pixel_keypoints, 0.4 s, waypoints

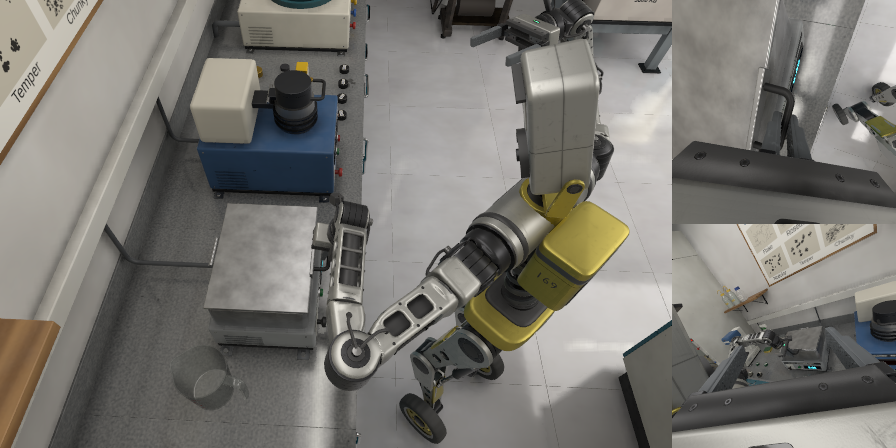R 332 -367 982, -90 40 -16, -39 -59 70, 110. L -19 76 1124, -24 43 87, 97 18 18, 10. Camera 1176, 0 -58 -82

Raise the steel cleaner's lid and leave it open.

R702211500 L504495459492529461483526461
